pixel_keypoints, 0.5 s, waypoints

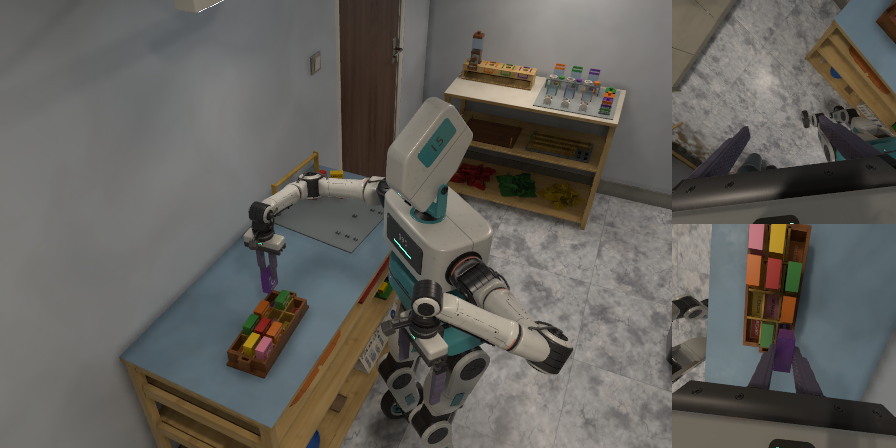R -227 167 1926, 2 79 62, -92 -23 32, 29. L 195 358 1338, 2 79 61, -41 -55 73, 128. Base. Camera 1481, -2 -79 -61

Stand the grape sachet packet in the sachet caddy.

R430549516439591516428586514 L585674500 B500500500
